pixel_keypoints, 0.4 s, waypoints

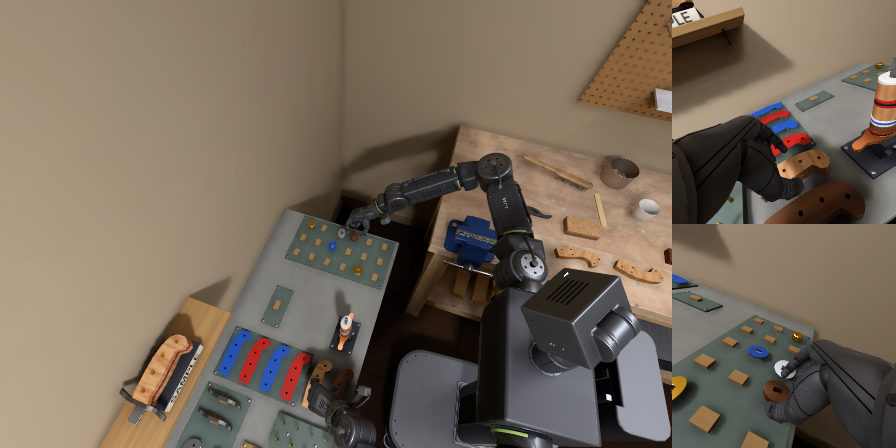R 66 32 1258, -17 80 58, -94 -31 15, 23, tips 12 15 104, 12 64 105, 6 36 62, -8 34 56, -18 33 49. L -26 424 957, 11 14 98, 93 34 -15, 24, tips 13 -14 104, 13 -64 106, 6 -36 62, -8 -34 55, -18 -33 50. Base. Camera 1122, -1 -51 -86

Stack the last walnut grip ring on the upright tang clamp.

R524474509522518510513513508t500505500i500495500m500501499l500500499 L482761500t500500500i500500500m500500500r500500499l500500500 B500500500
